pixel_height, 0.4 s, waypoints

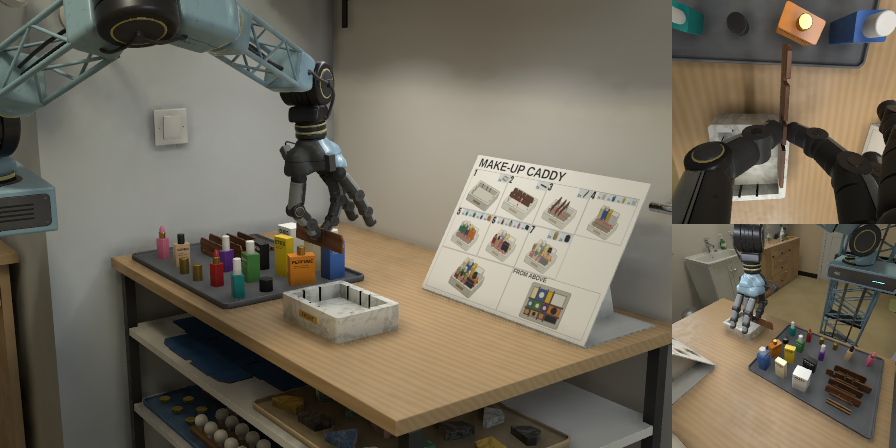R -35 393 1683, 7 100 7, 82 -10 57, 0, tips 0 -12 175, 30 100 175, 0 10 178, -30 100 175. Camera 544, 0 22 97, 100 1 0

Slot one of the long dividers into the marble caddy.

R341255124499500500500t500511495i500500500m500482491r500500500
